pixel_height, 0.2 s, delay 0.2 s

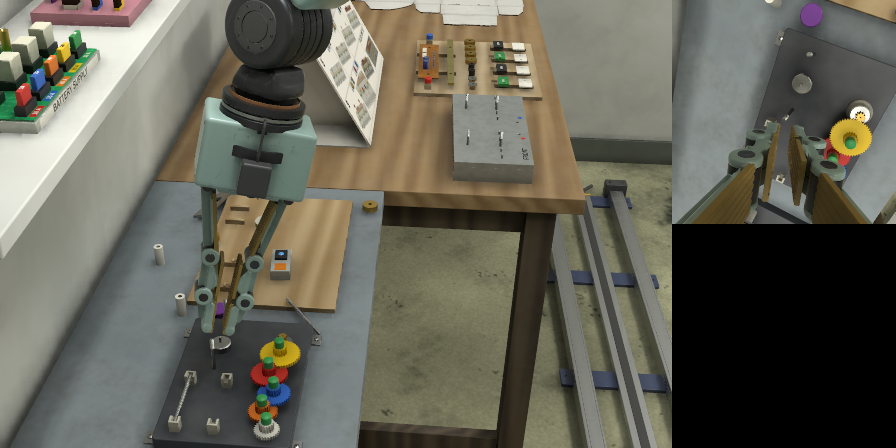R -137 649 849, -23 96 -17, 96 25 10, 12. Base. Camera 759, 0 53 85, 100 0 0

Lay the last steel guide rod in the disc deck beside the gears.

R252287113528484500500 B500500500
